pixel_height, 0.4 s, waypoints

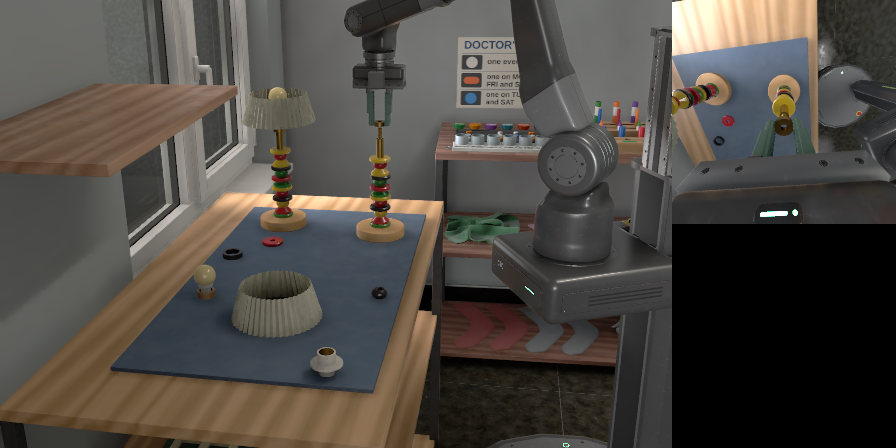R 87 419 1815, 0 100 0, 97 0 -23, 25. Base. Camera 699, -1 34 94, 100 2 0

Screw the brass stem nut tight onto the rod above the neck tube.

R379128258500500500494 B500500500
